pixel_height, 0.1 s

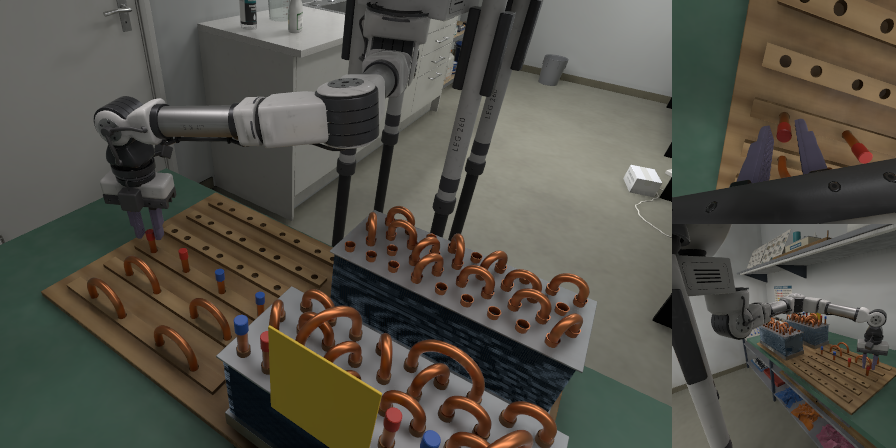R -321 528 653, 0 100 0, 100 0 -5, 26. Base. Camera 596, 4 59 80, 100 -7 0

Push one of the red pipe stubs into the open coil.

R149231068500500500474 B500500500
